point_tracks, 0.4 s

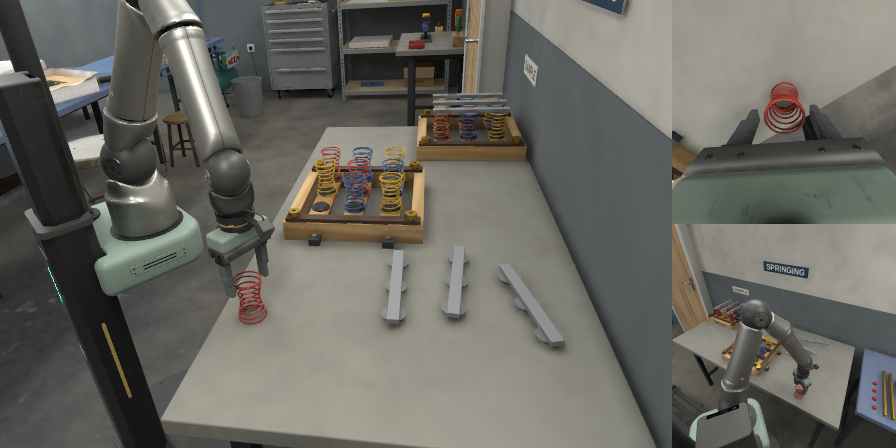R -171 107 951, 6 87 48, -64 41 -65, 73. Base. Camera 628, -6 -87 -48
0: (236.3, 224.3, 0.893)
1: (263.8, 267.6, 0.981)
2: (227.4, 290.8, 0.921)
base: (0.000, 0.000, 0.000)

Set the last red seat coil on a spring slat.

0: (236.9, 228.3, 0.897)
1: (264.4, 271.1, 0.985)
2: (228.1, 294.4, 0.925)
